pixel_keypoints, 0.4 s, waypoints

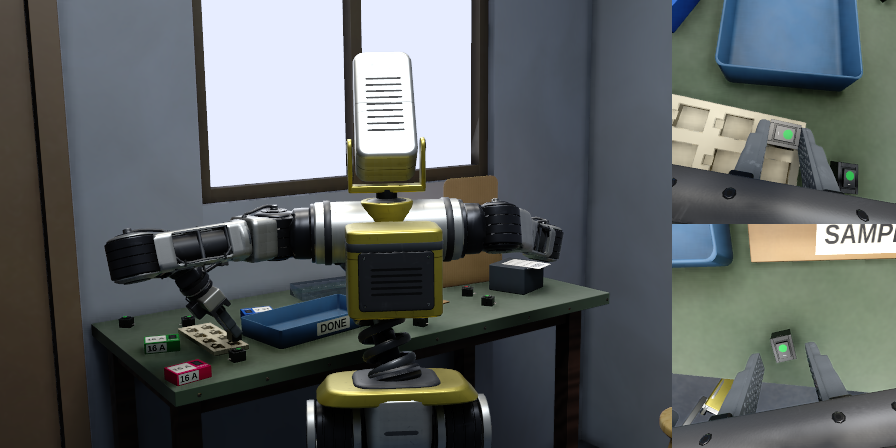R 203 195 1926, 3 99 17, 61 -15 78, 44. L -232 235 1784, 51 75 43, 53 12 -84, 30. Base. Camera 557, -3 -99 -16

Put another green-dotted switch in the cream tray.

R582562503576639502589629502 L365607501400668502392660499 B500500500
